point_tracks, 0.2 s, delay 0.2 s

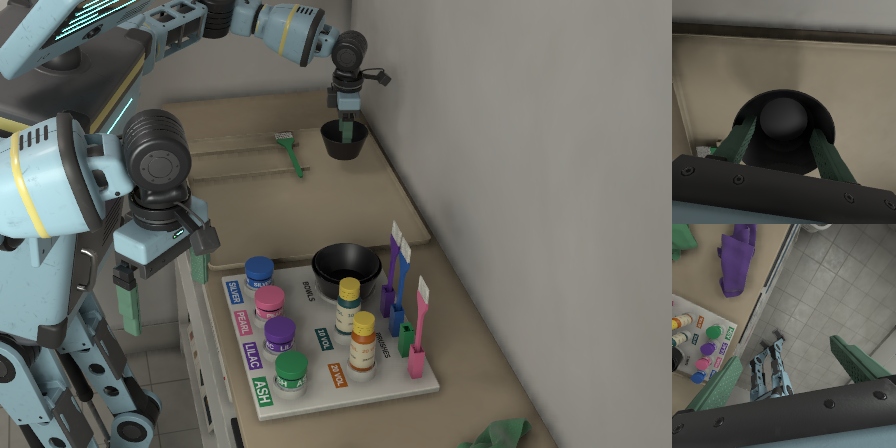R -204 89 1159, -5 81 58, -55 46 -69, 110. L 21 -204 2176, -4 81 59, 8 59 -81, 68. Base. Camera 1194, 4 -81 -58
0: (160.5, 215.4, 1.090)
1: (201.3, 269.9, 1.204)
2: (128.8, 325.3, 1.114)
10: (346.7, 86.4, 2.105)
11: (346.0, 143.6, 2.140)
12: (342.5, 123.7, 2.211)
base: (0.000, 0.000, 0.000)

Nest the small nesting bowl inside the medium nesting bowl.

0: (160.2, 215.4, 1.090)
1: (201.1, 269.8, 1.204)
2: (128.7, 325.3, 1.114)
10: (347.6, 101.8, 2.017)
11: (346.9, 161.6, 2.050)
12: (343.1, 139.8, 2.124)
